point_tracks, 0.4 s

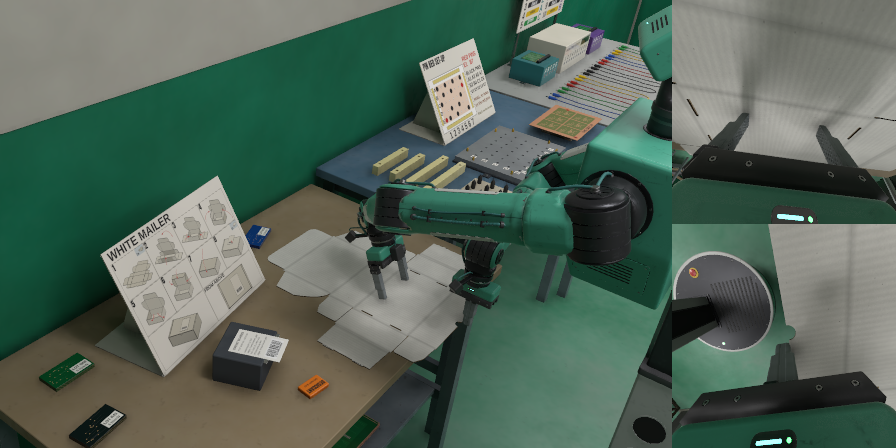R 331 239 1864, -9 85 52, -81 -36 45, 0. L 150 159 1943, 23 92 31, 58 -38 72, 100. Base. Camera 1152, 9 -85 -52
0: (476.0, 279.7, 1.801)
1: (470.6, 320.2, 1.859)
2: (463.4, 316.8, 1.868)
10: (383.0, 241.9, 1.906)
11: (404.3, 274.1, 1.986)
12: (380.3, 294.3, 1.900)
base: (0.000, 0.000, 0.000)

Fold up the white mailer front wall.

0: (474.4, 274.7, 1.798)
1: (468.9, 315.3, 1.856)
2: (461.6, 311.9, 1.866)
10: (382.9, 244.0, 1.908)
11: (404.2, 276.0, 1.988)
12: (380.2, 296.4, 1.902)
